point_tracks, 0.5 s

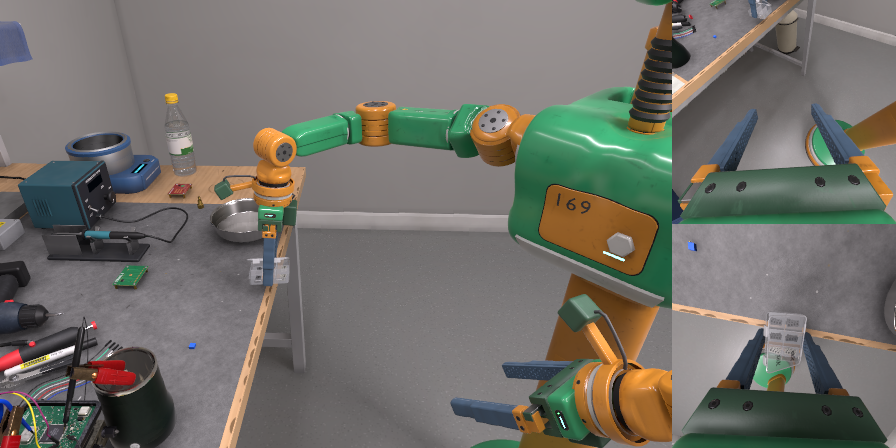R -119 81 847, -10 89 45, -3 -45 89, 53. L 178 191 548, -43 23 87, 82 -31 49, 80. Camera 545, -1 -86 -51
0: (271.3, 208.0, 0.793)
1: (266.8, 279.5, 0.815)
2: (270.8, 257.8, 0.879)
10: (579.6, 395.8, 0.443)
11: (515.1, 367.3, 0.572)
12: (458.7, 408.3, 0.523)

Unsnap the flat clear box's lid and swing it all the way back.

0: (246.6, 204.4, 0.827)
1: (237.3, 270.6, 0.857)
2: (252.7, 250.6, 0.918)
10: (578.6, 396.0, 0.443)
11: (515.1, 367.9, 0.572)
12: (458.3, 408.8, 0.524)
